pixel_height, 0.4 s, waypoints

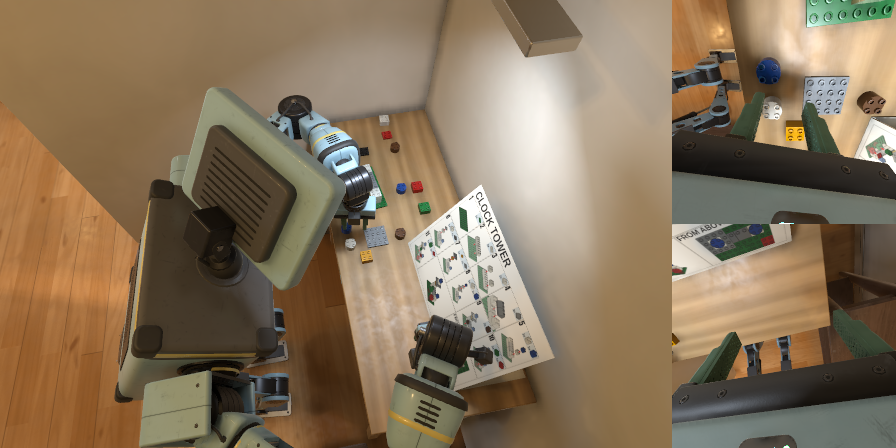R 164 912 176, 0 100 0, 13 0 -99, 110. L 26 1048 594, 1 100 0, 100 -1 -6, 46. Base. Camera 1116, -2 87 50, 100 3 0

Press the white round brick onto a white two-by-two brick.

L349238047500509500500 B500500500
